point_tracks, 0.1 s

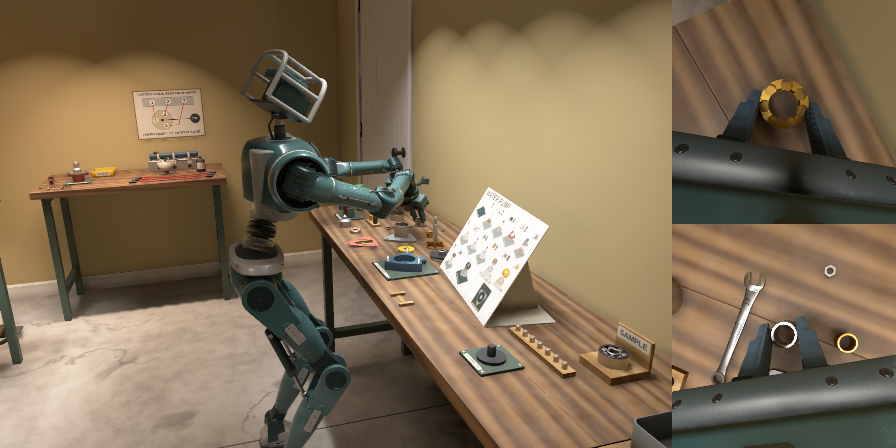R 328 -21 2142, 35 71 60, 73 19 -65, 27. L 305 -118 2489, 26 64 73, 90 11 -42, 49. Base. Camera 676, -3 -96 -29
0: (410.1, 195.0, 2.070)
1: (413.3, 216.6, 2.158)
2: (423.3, 218.8, 2.127)
10: (397.1, 179.1, 2.402)
11: (409.0, 198.0, 2.475)
12: (394.6, 196.6, 2.504)
base: (0.000, 0.000, 0.000)

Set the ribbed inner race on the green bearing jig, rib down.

0: (410.2, 181.2, 2.052)
1: (413.9, 203.7, 2.139)
2: (423.0, 205.5, 2.111)
10: (396.9, 167.5, 2.386)
11: (408.1, 186.9, 2.460)
12: (394.9, 185.7, 2.486)
